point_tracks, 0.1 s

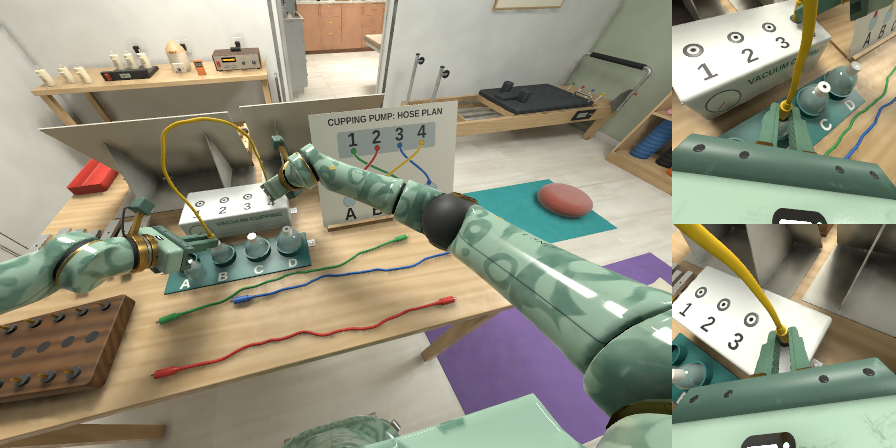R -182 -98 636, -61 10 79, 59 -60 53, 14. L -296 40 528, 41 -8 91, 85 39 -35, 14. Base. Camera 510, 0 -67 -75
0: (289.3, 177.1, 0.542)
1: (265.7, 191.3, 0.628)
2: (274.6, 185.1, 0.645)
10: (148.3, 249.8, 0.419)
11: (212.8, 243.1, 0.522)
12: (203.3, 237.0, 0.534)
base: (0.000, 0.000, 0.000)

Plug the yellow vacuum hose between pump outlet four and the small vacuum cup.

0: (289.2, 176.4, 0.540)
1: (267.4, 189.4, 0.630)
2: (272.7, 185.7, 0.640)
10: (148.6, 249.8, 0.419)
11: (210.9, 242.0, 0.525)
12: (205.3, 238.4, 0.532)
